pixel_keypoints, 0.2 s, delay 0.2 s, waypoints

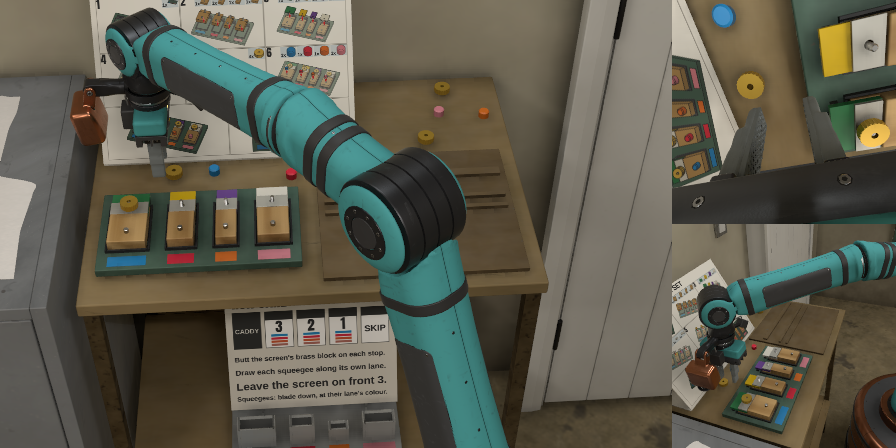R -281 -101 1779, 1 73 69, 7 69 -72, 34. Camera 1211, -1 -73 -69

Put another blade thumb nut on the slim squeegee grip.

R323308513319388508345406517
